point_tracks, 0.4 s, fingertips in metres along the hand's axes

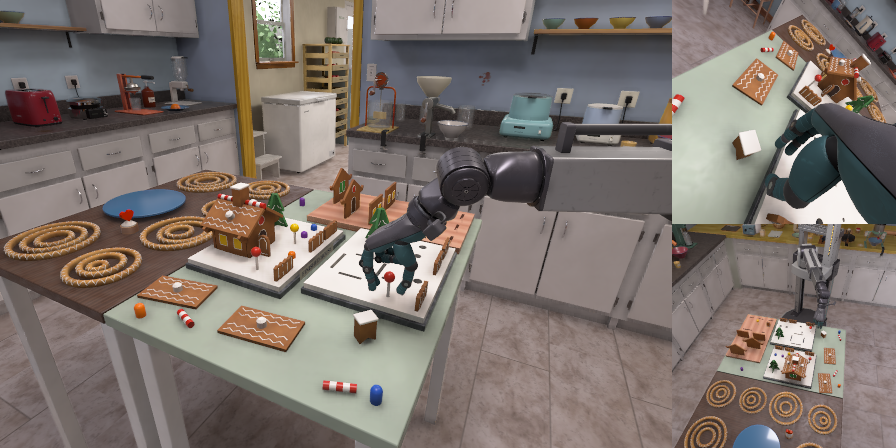R 90 106 669, 6 92 38, -88 -13 45, 34, tips 15 23 122, 24 72 123, 6 72 123, -8 32 78, -18 32 70. Base. Camera 452, 1 -91 -41
0: (385.6, 220.2, 0.623)
1: (400.8, 286.4, 0.657)
2: (371.8, 280.2, 0.681)
3 thumb: (0.015, 0.023, 0.122)
4 index: (0.024, 0.072, 0.123)
5 middle: (0.006, 0.072, 0.123)
6 ring: (-0.008, 0.032, 0.078)
7 little: (-0.018, 0.032, 0.070)
base: (0.000, 0.000, 0.000)

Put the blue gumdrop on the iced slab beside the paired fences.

0: (385.5, 259.0, 0.536)
1: (398.4, 333.4, 0.572)
2: (366.6, 322.3, 0.596)
4 index: (0.024, 0.071, 0.123)
5 middle: (0.006, 0.071, 0.123)
6 ring: (-0.008, 0.031, 0.077)
